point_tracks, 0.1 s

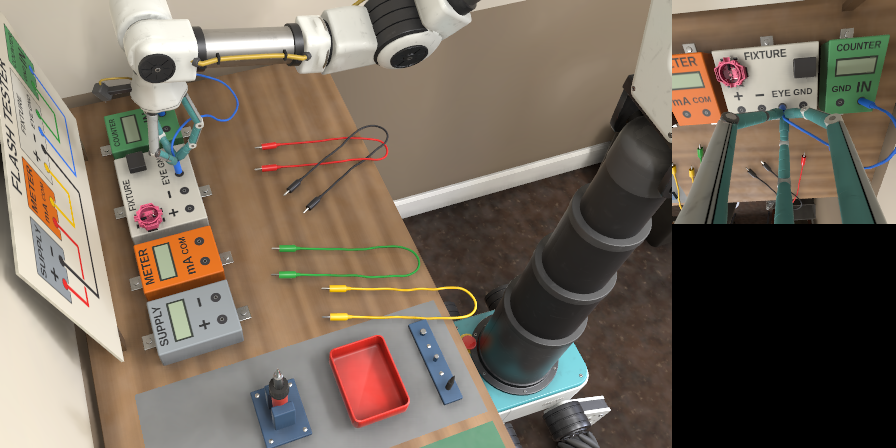R -278 -119 1126, -5 55 84, 25 -80 54, 1, tips 0 -8 200, 6 4 200, -5 3 200. Base. Camera 981, 5 -55 -84
0: (162.1, 105.6, 1.026)
1: (171.4, 158.6, 1.120)
2: (176.1, 149.6, 1.132)
3: (0.000, -0.008, 0.200)
4: (0.006, 0.004, 0.200)
5: (-0.005, 0.003, 0.200)
base: (0.000, 0.000, 0.000)

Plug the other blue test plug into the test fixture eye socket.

0: (162.5, 106.7, 1.028)
1: (171.0, 161.1, 1.121)
2: (177.2, 149.1, 1.136)
3: (0.000, 0.005, 0.195)
4: (-0.010, -0.006, 0.194)
5: (0.011, -0.006, 0.193)
